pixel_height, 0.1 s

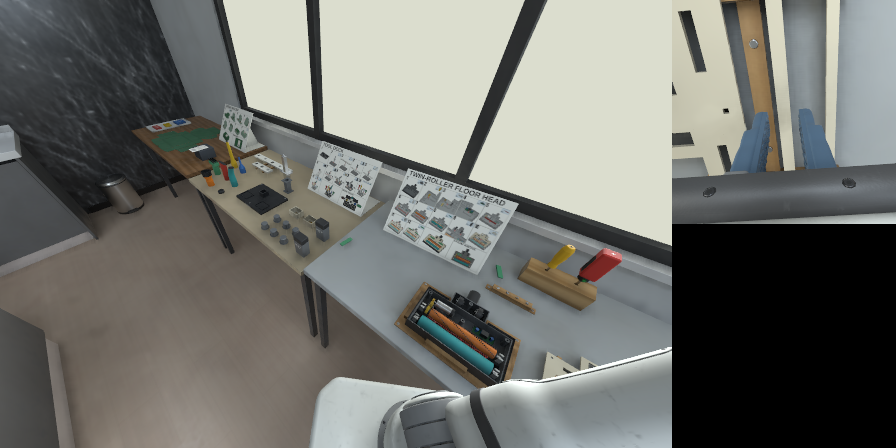R 653 676 87, 0 100 0, -67 0 -74, 25. Base. Camera 735, 0 66 75, 100 0 0

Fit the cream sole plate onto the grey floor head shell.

R617420049 B500500500
